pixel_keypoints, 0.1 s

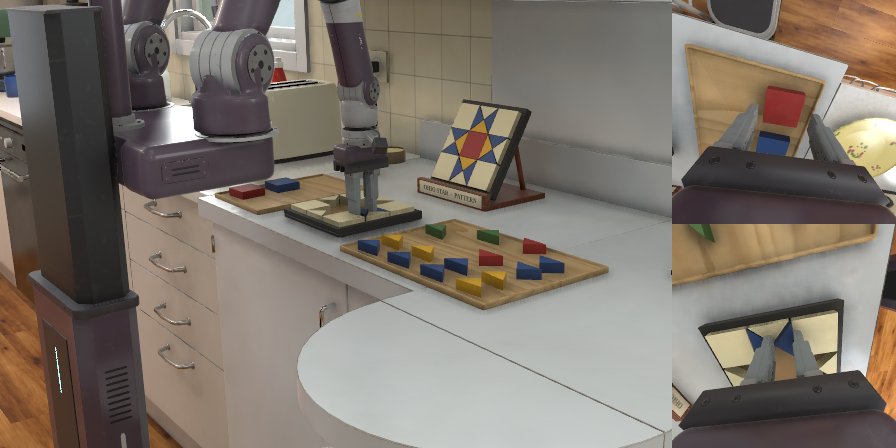R 51 -35 1791, 4 96 27, -84 18 -52, 28. L -199 -114 2050, 4 96 27, -60 -19 77, 70. Base. Camera 499, -4 -96 -27

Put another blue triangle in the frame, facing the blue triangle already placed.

R523381500538469502512477498 L405341500 B500500500
